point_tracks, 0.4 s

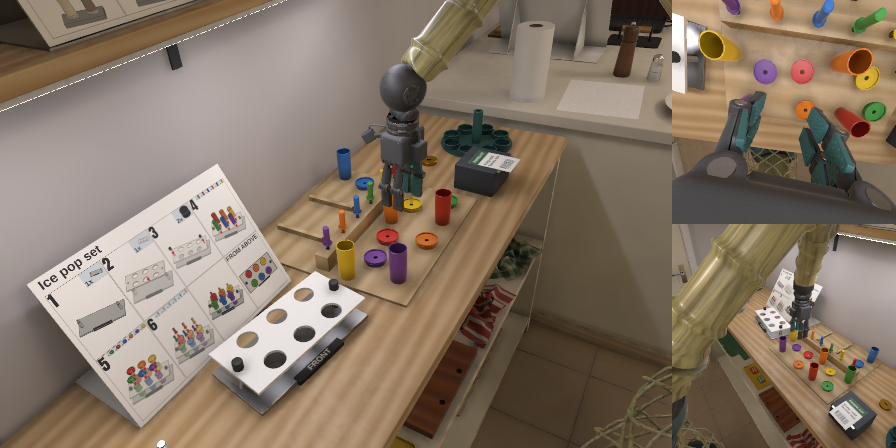R 140 -64 1087, 7 82 58, 65 -47 59, 56. Base. Camera 1616, -8 -81 -58
0: (401.5, 141.2, 1.018)
1: (390.5, 200.8, 1.064)
2: (411.2, 185.0, 1.110)
base: (0.000, 0.000, 0.000)

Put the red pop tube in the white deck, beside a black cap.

0: (432.1, 123.9, 1.082)
1: (421.1, 180.9, 1.128)
2: (439.5, 166.5, 1.173)
